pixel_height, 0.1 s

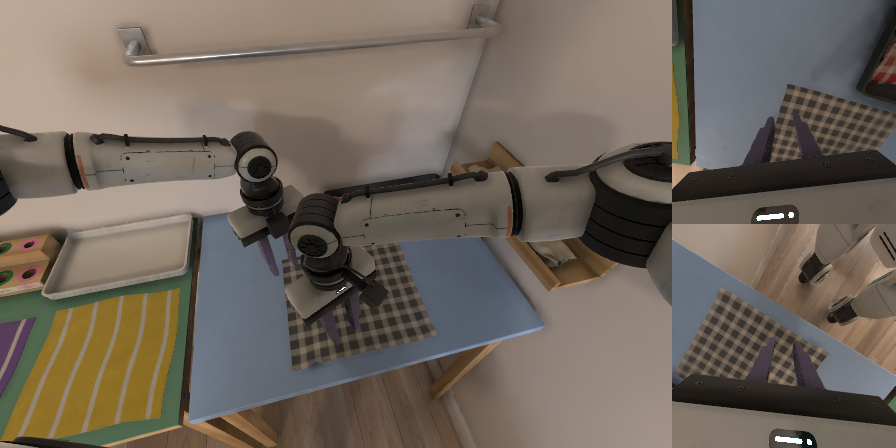R 14 521 216, 14 99 -8, -80 6 -59, 33. L -111 522 357, 5 100 -6, 80 -1 60, 34. Base. Head 8 48. Camera 593, 0 74 67, 100 0 0

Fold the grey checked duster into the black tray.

R329332065498514502500 L283257066497515499497 B500500500
